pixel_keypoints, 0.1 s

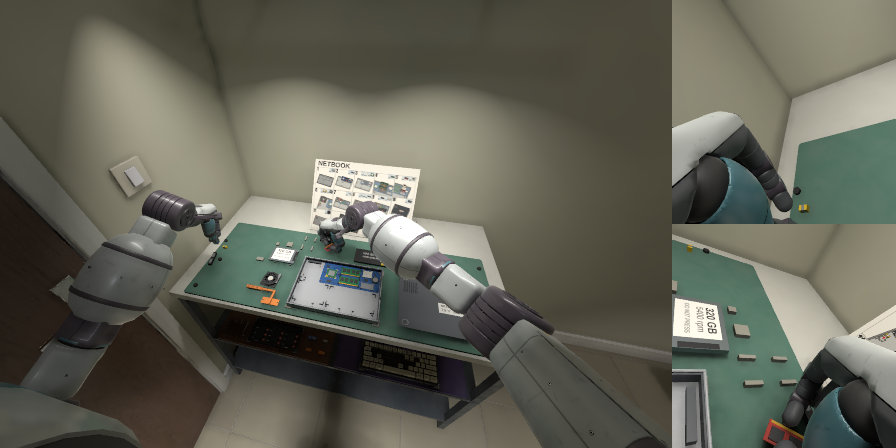R -24 91 961, -7 77 63, -65 -52 56, 6, tips 24 38 133, 27 75 135, 9 54 88. L -408 41 828, -2 70 71, 22 70 -68, 2, tips 22 -42 153, 24 -74 155, 9 -55 92. Base. Head 13 41. Camera 722, 0 -76 -66

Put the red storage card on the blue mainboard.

R497494472497532477494529469t501504499i500496499m500500496 L367477500379519505380515496t500500500i500499500m500500500 B500500500 E500500
